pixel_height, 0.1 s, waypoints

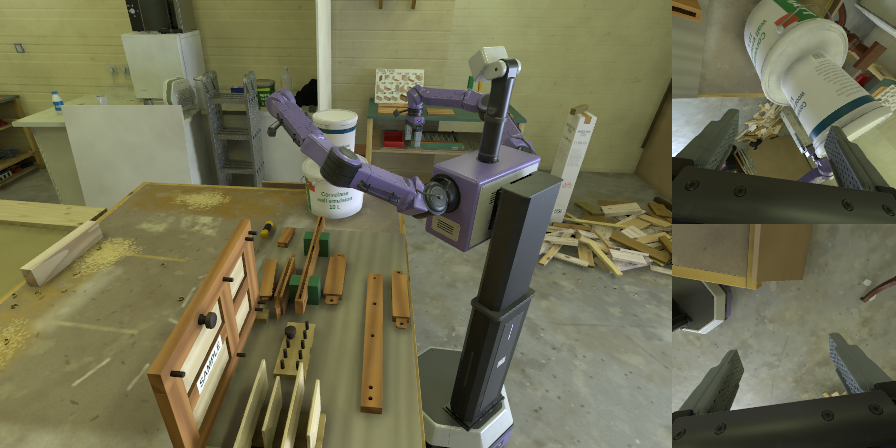R 361 622 1821, 0 100 0, -24 0 97, 94. L -91 462 1386, 39 71 58, -22 -54 81, 94. Base. Camera 866, 0 51 86, 100 0 0

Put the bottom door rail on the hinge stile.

R412139246501500500500 L310136406500500501500 B524500499
